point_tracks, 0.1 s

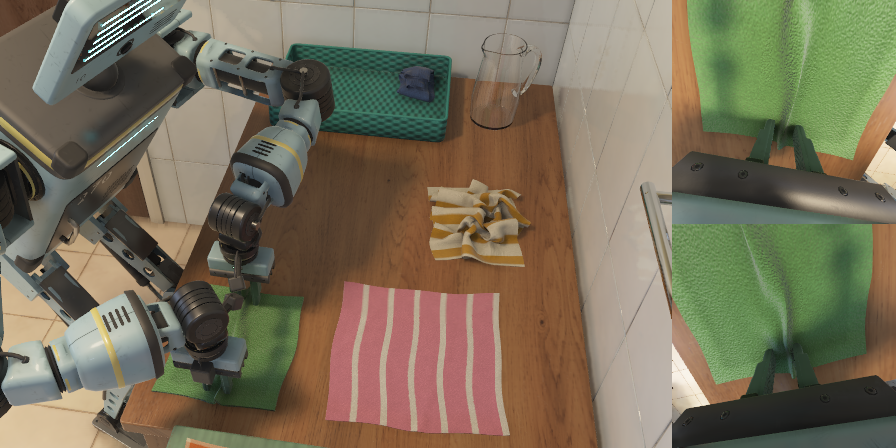R -202 273 1162, 0 69 73, 98 14 -13, 25. L -170 138 1300, 0 72 69, -98 -13 13, 27. Base. Camera 1021, 0 -72 -70
0: (206.7, 343.9, 1.074)
1: (203.9, 380.9, 1.165)
2: (229.2, 385.3, 1.159)
10: (239.6, 252.1, 1.217)
11: (234.0, 293.8, 1.303)
12: (257.6, 297.2, 1.297)
base: (0.000, 0.000, 0.000)

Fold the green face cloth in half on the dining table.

0: (206.1, 346.8, 1.079)
1: (205.4, 383.7, 1.169)
2: (225.4, 387.3, 1.164)
10: (239.7, 254.5, 1.222)
11: (236.5, 296.1, 1.308)
12: (255.4, 298.8, 1.303)
